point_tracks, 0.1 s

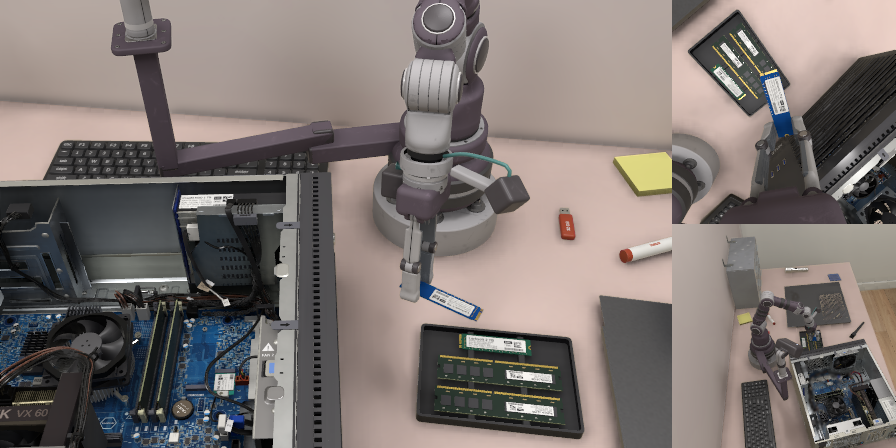R 78 50 678, 0 87 49, -48 43 -76, 21. Camera 649, -1 -74 -67
0: (425.2, 160.9, 0.618)
1: (424.8, 264.8, 0.693)
2: (408.2, 285.6, 0.662)

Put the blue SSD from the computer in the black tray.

0: (458.8, 220.7, 0.642)
1: (459.5, 305.8, 0.725)
2: (455.5, 326.0, 0.702)
